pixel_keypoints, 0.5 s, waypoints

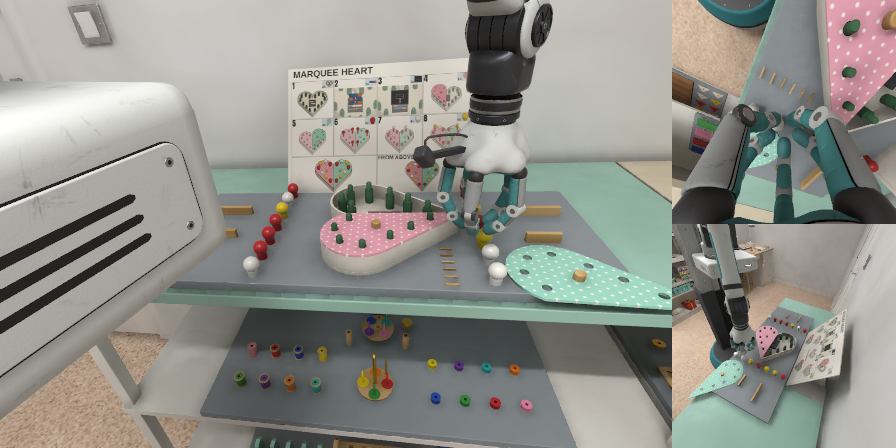R 209 -5 523, 7 86 51, 56 -46 69, 23, tips 0 -19 146, 18 -6 146, 11 15 146, -12 16 146, -18 -6 146. Base. Camera 1179, -8 -85 -52

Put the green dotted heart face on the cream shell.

R777413404746549413750523422t500499500i503499501m501502501r499501501l498500501 B500500500
